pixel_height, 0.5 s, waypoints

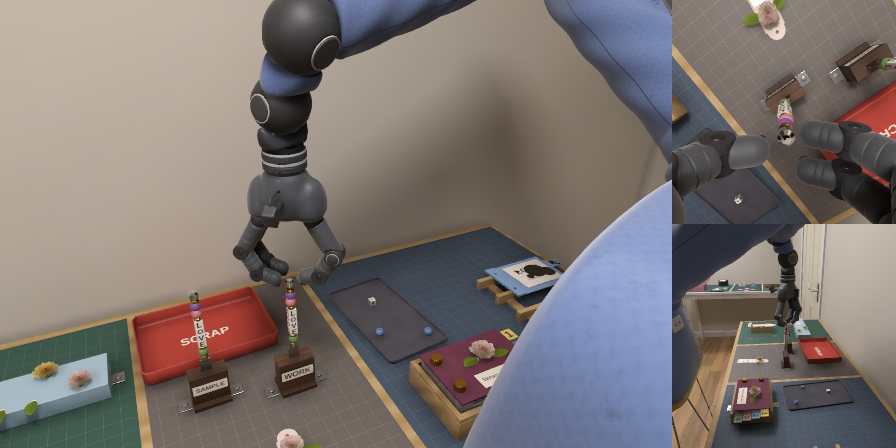R -70 405 608, 0 100 0, -97 0 24, 20, tips 0 -22 159, 15 21 160, -15 20 160. Camera 609, 0 46 89, 100 1 0

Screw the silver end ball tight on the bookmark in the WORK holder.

R287279203500418500501t500500500i500500500m500500500
